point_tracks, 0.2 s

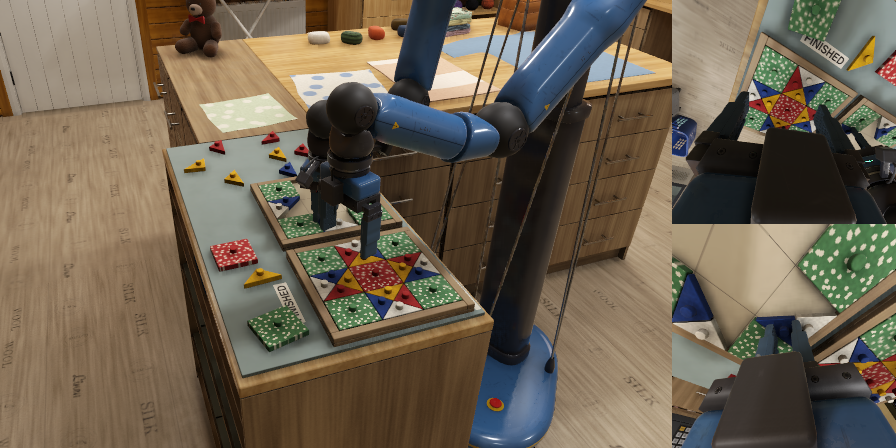R -24 -18 1308, -2 84 55, 96 17 -23, 23. L 20 18 1010, -2 84 54, -63 -43 65, 94. Base. Camera 1610, 2 -84 -54
0: (324.2, 165.2, 1.243)
1: (314.3, 213.2, 1.313)
2: (333.5, 216.5, 1.303)
10: (348.8, 169.8, 0.945)
11: (325.5, 219.6, 1.047)
12: (369.6, 249.6, 0.973)
base: (0.000, 0.000, 0.000)

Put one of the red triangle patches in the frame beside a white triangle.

0: (324.2, 162.3, 1.239)
1: (314.2, 210.6, 1.309)
2: (333.4, 213.9, 1.299)
10: (348.7, 169.7, 0.945)
11: (325.4, 219.5, 1.047)
12: (369.5, 249.5, 0.973)
